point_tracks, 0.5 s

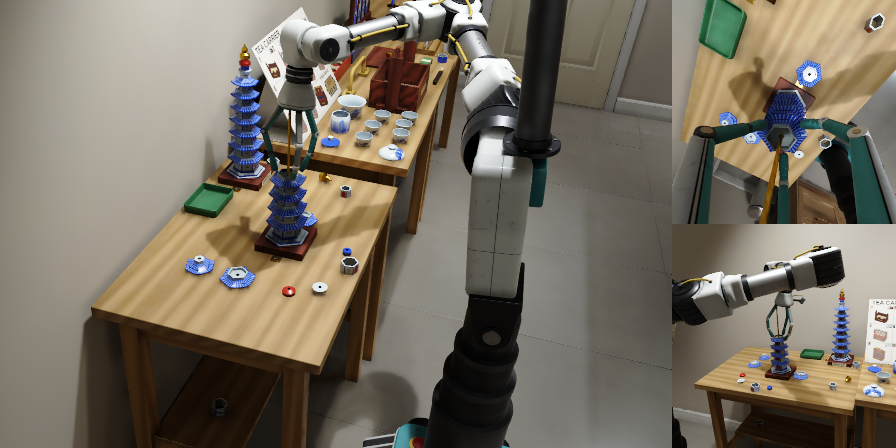R -104 -125 1579, -12 91 40, 96 21 -21, 58, tips 0 -35 200, 30 17 199, -31 17 199. Base. Camera 979, 6 -83 -55
0: (294.1, 117.3, 1.532)
1: (273.3, 165.0, 1.587)
2: (305.3, 171.7, 1.571)
3: (0.000, -0.035, 0.200)
4: (0.030, 0.017, 0.199)
5: (-0.031, 0.017, 0.199)
base: (0.000, 0.000, 0.000)

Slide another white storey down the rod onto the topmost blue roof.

0: (309.1, 92.2, 1.563)
1: (293.5, 139.8, 1.625)
2: (316.0, 146.2, 1.598)
3: (0.000, -0.027, 0.199)
4: (0.023, 0.013, 0.199)
5: (-0.023, 0.013, 0.199)
